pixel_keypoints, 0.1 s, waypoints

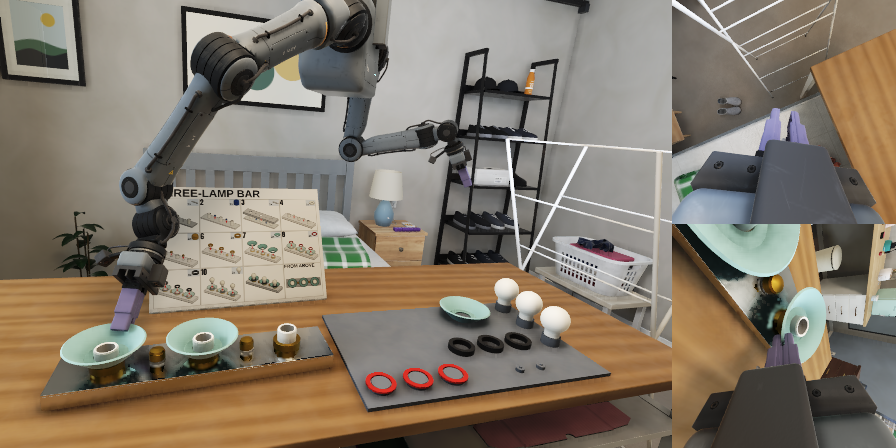R -377 178 670, -4 86 -51, 6 -51 -86, 4. L 492 -156 1422, 43 87 24, -29 38 -88, 14. Base. Camera 446, 8 -96 -26

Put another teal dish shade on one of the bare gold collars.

R308562501289656498286652505 L618393500 B500500500
